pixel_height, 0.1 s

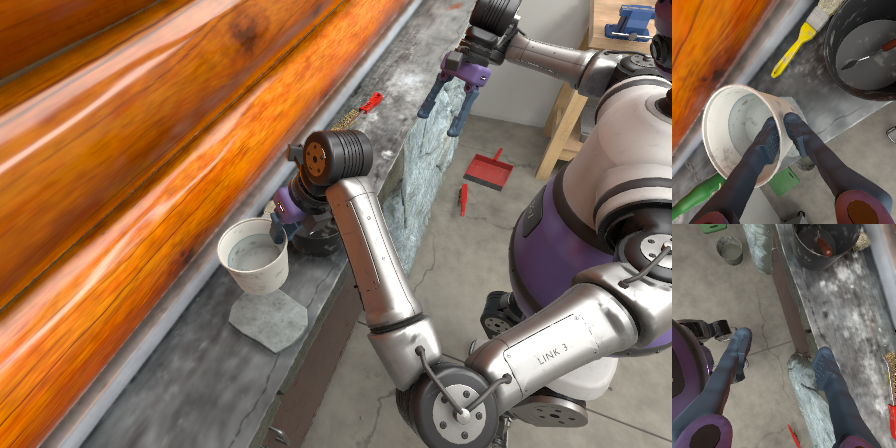R 191 460 679, -38 88 -27, -57 0 82, 70. L -115 492 415, -49 86 14, 73 32 60, 3. Camera 663, -4 75 66, 100 5 0

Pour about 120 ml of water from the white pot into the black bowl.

R439119203 L302213180496510497497
